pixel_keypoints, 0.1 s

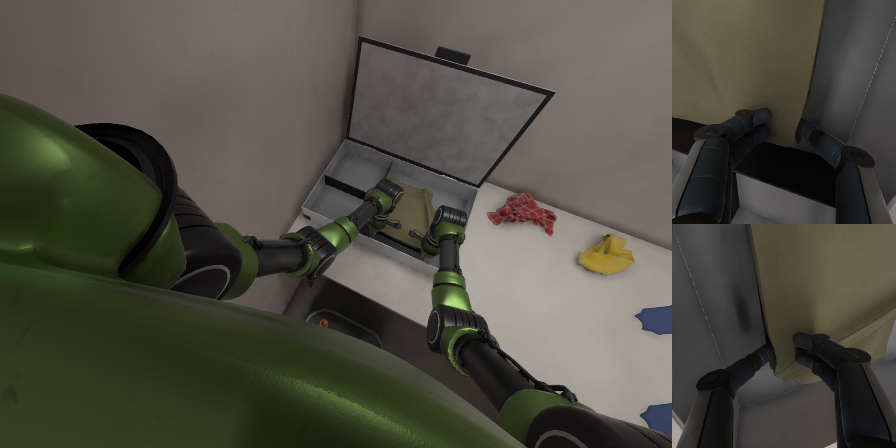R 341 92 974, 12 19 97, 43 -89 12, 20, tips 0 -19 145, 12 18 146, -12 19 146. L 165 5 1013, 13 19 97, -44 89 -12, 27, tips 0 23 145, 12 -22 147, -12 -21 147. Base. Head 26 64. Camera 967, 0 -43 -90

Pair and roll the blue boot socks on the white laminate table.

R595527484586541486591523486t500499500i500500501m500500500 L541489486538504489542493487t500500500i500501500m500500500 B500500500
